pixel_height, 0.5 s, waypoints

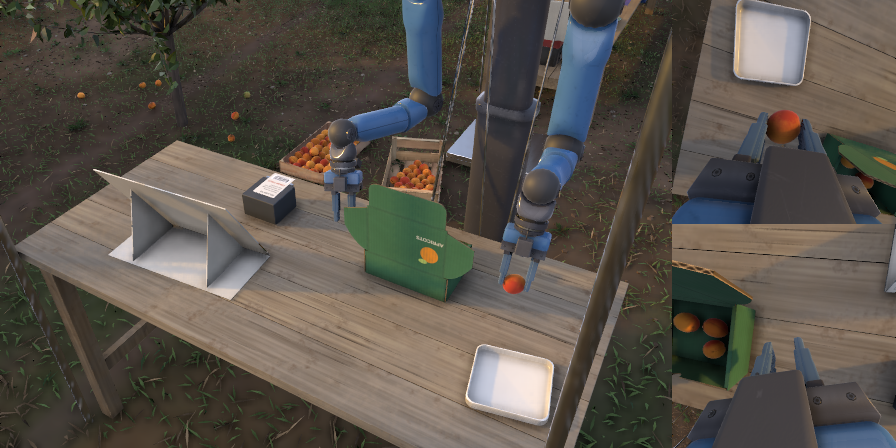R -11 1005 1332, -1 92 -40, -97 9 21, 29. L 366 953 1010, -17 95 -27, -92 -5 40, 45. Base. Camera 1120, -2 61 79, 100 3 0

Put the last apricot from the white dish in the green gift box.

R343215115 L467235153512515500498 B500500500
